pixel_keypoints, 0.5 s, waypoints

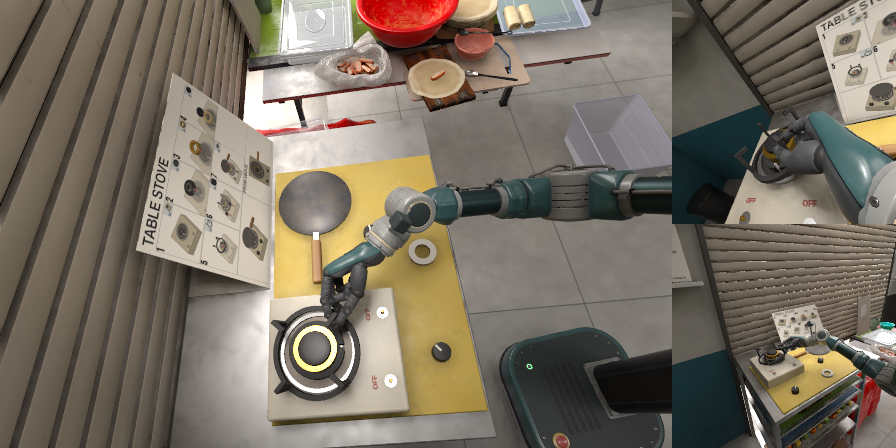R 11 163 628, -6 100 -2, -99 -5 13, 0, tips 23 51 121, 22 62 125, 5 40 64, -11 44 115, -21 38 55. Base. Camera 1622, -12 -45 -88

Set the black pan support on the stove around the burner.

R516535543515637527505635526t500507496i499488496m500500500r500504501l500500500 B500500500
